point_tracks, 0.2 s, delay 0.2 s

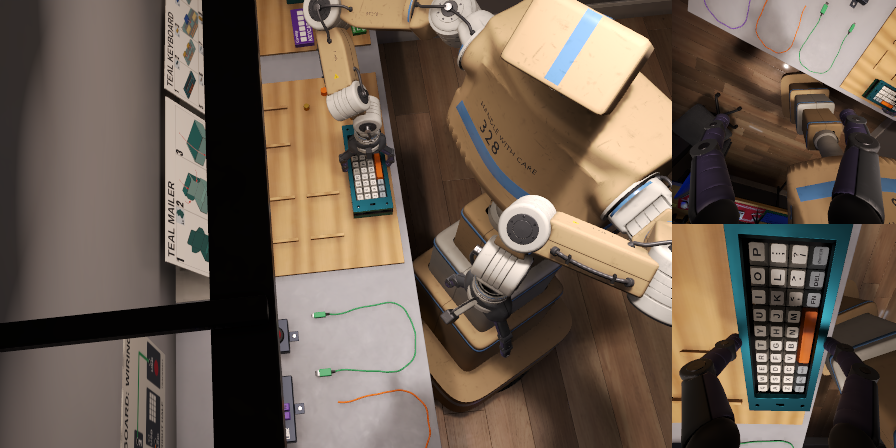R 80 -151 1805, 5 40 91, 99 -13 1, 94, tips 0 -56 146, 0 54 147. L 241 156 1198, 4 42 91, -56 -74 37, 126, tips 0 75 146, 0 -74 147. Base. Camera 1633, -3 -42 -91
0: (366.0, 139.9, 1.696)
1: (344.3, 166.7, 1.805)
2: (388.3, 161.1, 1.806)
3: (0.000, -0.056, 0.146)
4: (0.000, 0.054, 0.147)
10: (487.9, 291.6, 1.089)
11: (450.0, 281.6, 1.225)
12: (504.4, 349.7, 1.171)
13: (0.000, 0.075, 0.146)
14: (0.000, -0.074, 0.147)
base: (0.000, 0.000, 0.000)

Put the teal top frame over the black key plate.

0: (365.6, 139.2, 1.697)
1: (346.9, 165.7, 1.806)
2: (385.0, 160.8, 1.807)
3: (0.000, -0.034, 0.146)
4: (0.000, 0.022, 0.144)
10: (487.9, 291.4, 1.089)
11: (449.9, 281.4, 1.225)
12: (504.3, 349.6, 1.171)
